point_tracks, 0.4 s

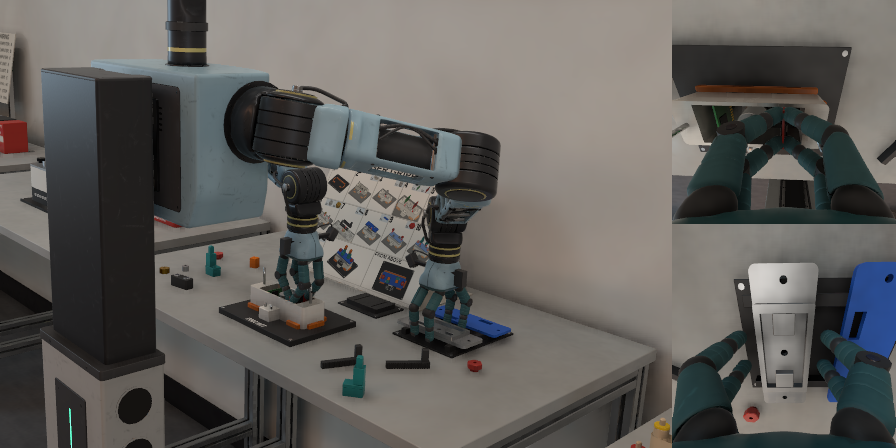R 197 195 1591, -4 97 24, 74 -14 66, 76, tips 19 -46 131, 19 46 131, -19 46 131, -19 -46 131. L -72 139 1631, -5 96 27, 68 23 -70, 0, tips 18 5 130, 19 -6 130, -19 -7 130, -19 5 130. Base. Camera 1422, 4 -97 -25
0: (442.3, 265.1, 1.562)
1: (421.0, 330.5, 1.559)
2: (454.1, 319.6, 1.623)
3: (0.019, -0.046, 0.131)
4: (0.019, 0.046, 0.131)
5: (-0.019, 0.046, 0.131)
6: (-0.019, -0.046, 0.131)
10: (300.9, 235.2, 1.599)
11: (301.6, 295.2, 1.624)
12: (295.0, 292.2, 1.638)
13: (0.018, 0.005, 0.130)
14: (0.019, -0.006, 0.130)
15: (-0.019, -0.007, 0.130)
16: (-0.019, 0.005, 0.130)
base: (0.000, 0.000, 0.000)

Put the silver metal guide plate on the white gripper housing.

0: (442.1, 266.4, 1.562)
1: (424.6, 330.6, 1.567)
2: (450.5, 321.9, 1.617)
3: (0.019, -0.035, 0.131)
4: (0.019, 0.035, 0.131)
5: (-0.019, 0.035, 0.131)
6: (-0.019, -0.036, 0.131)
10: (300.9, 235.5, 1.599)
11: (301.6, 295.5, 1.624)
12: (295.0, 292.5, 1.638)
13: (0.018, 0.000, 0.128)
14: (0.019, 0.001, 0.126)
15: (-0.019, 0.000, 0.126)
16: (-0.019, -0.002, 0.127)
